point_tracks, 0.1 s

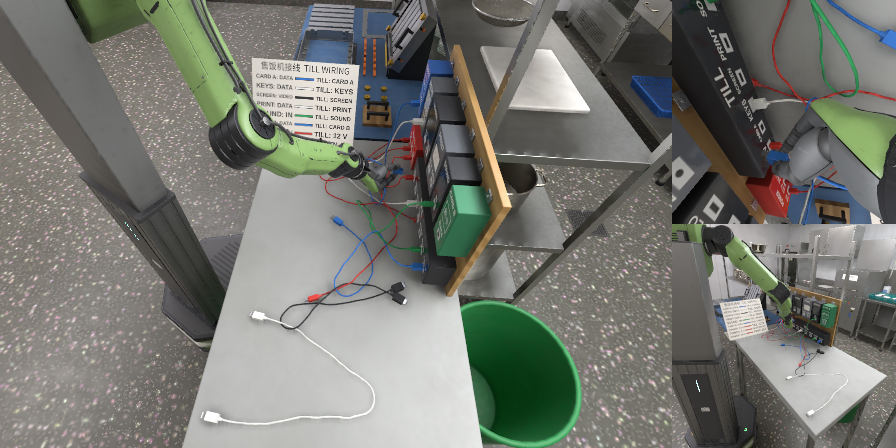R 166 -151 962, 80 -41 45, -7 67 74, 1, tips 16 36 124, 16 59 125, 7 45 63, -10 43 55. Base. Camera 1628, 2 -61 -79
0: (361.7, 184.9, 0.909)
1: (394.7, 166.7, 0.955)
2: (393.3, 172.4, 0.970)
3: (0.016, 0.036, 0.124)
4: (0.016, 0.059, 0.125)
5: (0.007, 0.045, 0.063)
6: (-0.010, 0.043, 0.055)
base: (0.000, 0.000, 0.000)

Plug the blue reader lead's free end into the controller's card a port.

0: (370.2, 187.8, 0.925)
1: (402.3, 166.8, 0.964)
2: (401.2, 172.1, 0.979)
3: (0.019, 0.053, 0.117)
4: (0.020, 0.040, 0.117)
5: (0.007, 0.046, 0.062)
6: (-0.010, 0.043, 0.056)
